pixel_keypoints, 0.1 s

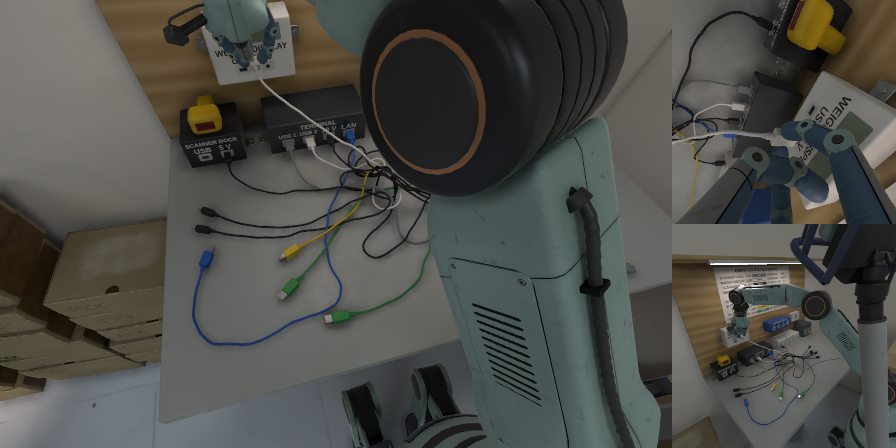R -142 -277 548, -3 19 98, -14 -97 18, 22, tips 0 29 102, 11 -1 144, -16 5 146. Base. Head -15 56. Camera 1371, 0 -56 -83

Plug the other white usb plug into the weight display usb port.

R389185544410281537409260532t500500500i483503493m521493488 B500500500
